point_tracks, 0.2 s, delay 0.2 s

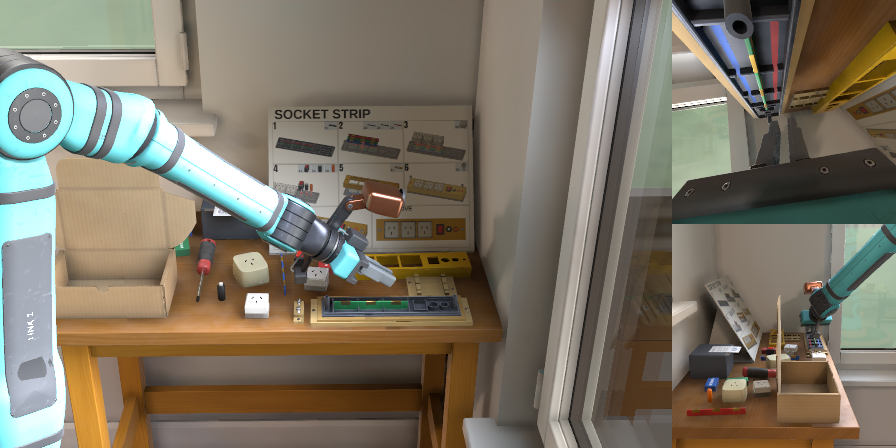R 91 95 1633, 79 44 43, -22 -45 86, 12. Base. Camera 918, 0 -88 -47
0: (332.8, 247.3, 1.581)
1: (387.5, 279.9, 1.619)
2: (382.8, 271.0, 1.646)
base: (0.000, 0.000, 0.000)

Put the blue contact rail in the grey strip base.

0: (307.3, 239.2, 1.572)
1: (351.1, 261.3, 1.655)
2: (337.3, 255.0, 1.677)
